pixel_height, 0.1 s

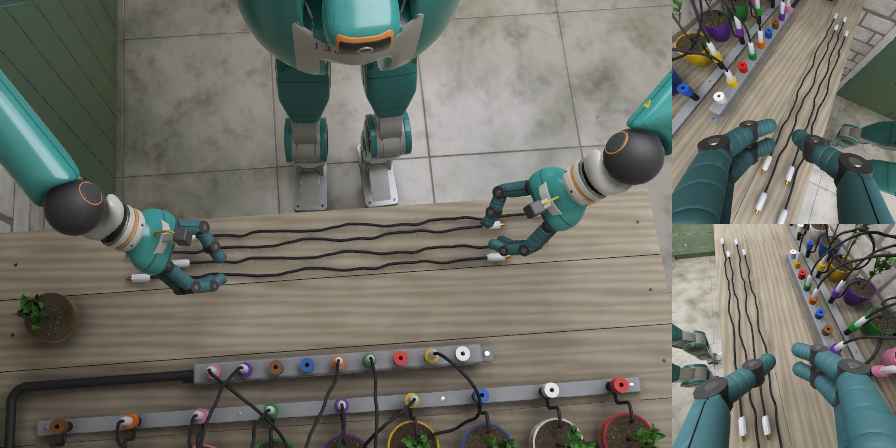R -178 1045 224, 63 76 -16, -15 -9 -98, 17, tips 0 -17 145, 12 16 147, -12 16 147. L 240 1044 279, -58 79 -20, -43 -9 90, 16, tips 0 17 146, 12 -16 146, -12 -16 147. Base. Camera 1221, 0 96 27, 100 0 0

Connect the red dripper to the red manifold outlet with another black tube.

R195250172513491525501t500499500i500500500 L517217174505512482501t500500500i500499500m500500500
